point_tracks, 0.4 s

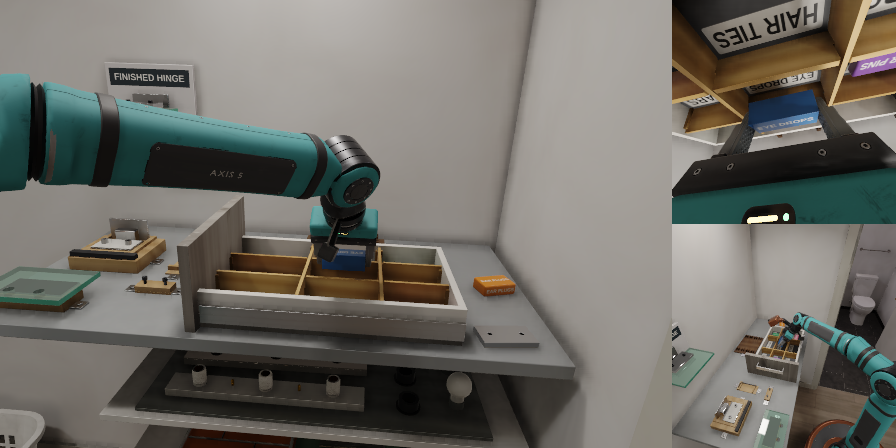R 15 64 795, 1 63 78, -100 -5 6, 79. Base. Camera 398, 3 -95 -32
0: (343.2, 216.0, 0.702)
1: (369.5, 258.5, 0.792)
2: (316.8, 255.5, 0.798)
base: (0.000, 0.000, 0.000)

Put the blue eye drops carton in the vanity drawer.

0: (341.8, 239.2, 0.714)
1: (367.5, 278.5, 0.804)
2: (316.4, 275.4, 0.810)
